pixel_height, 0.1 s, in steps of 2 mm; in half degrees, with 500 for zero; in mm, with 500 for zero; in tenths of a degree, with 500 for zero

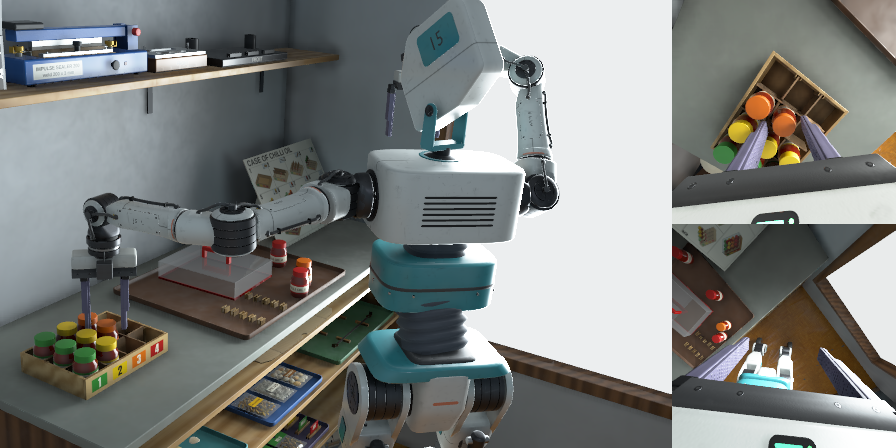R 244 401 1963, 0 100 0, 97 0 24, 128. L -440 749 1387, -1 100 0, 96 1 29, 62. Base. Camera 1679, 3 33 94, 100 -8 0

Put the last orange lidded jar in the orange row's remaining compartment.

R412131639 L107310478 B500500500
